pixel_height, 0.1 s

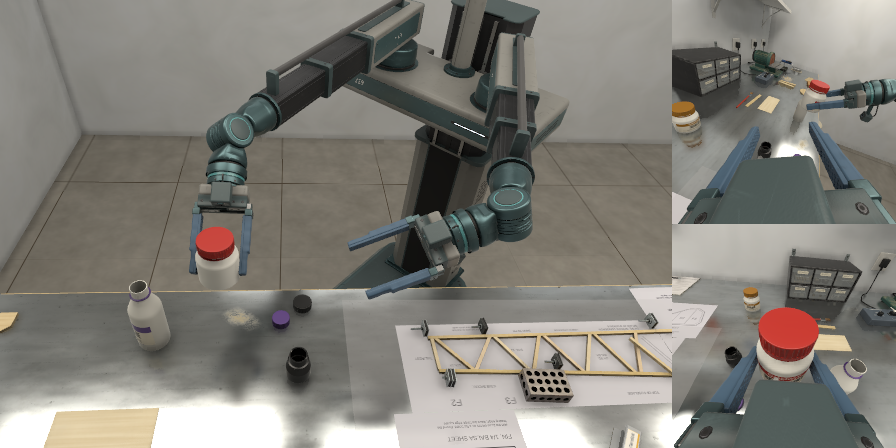R -154 589 532, 2 52 -86, -100 0 -2, 67. L 79 541 500, -92 31 -23, -34 -32 89, 72. Camera 772, 4 67 74, 100 -6 0

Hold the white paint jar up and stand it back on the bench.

R217266183500500500490 L364267231500500500500
